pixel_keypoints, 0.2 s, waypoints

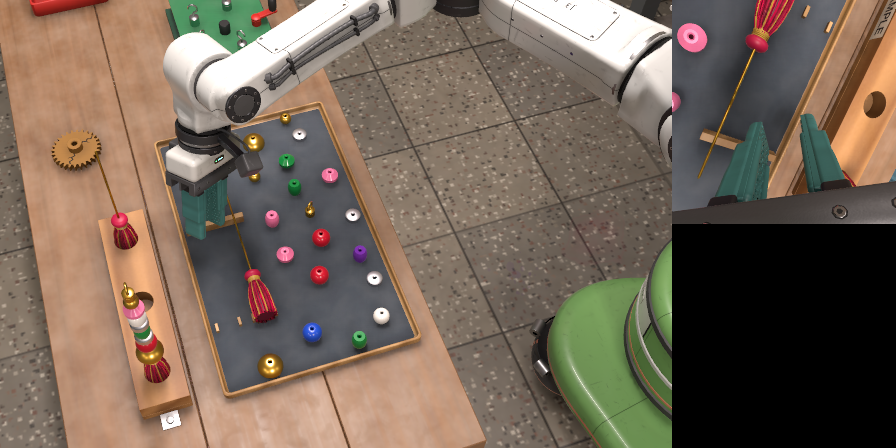R -176 -4 1234, -6 81 58, -54 46 -70, 30. Base. Camera 1095, 0 -56 -83

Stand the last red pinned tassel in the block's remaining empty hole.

R369380505390487499363510502 B500500500
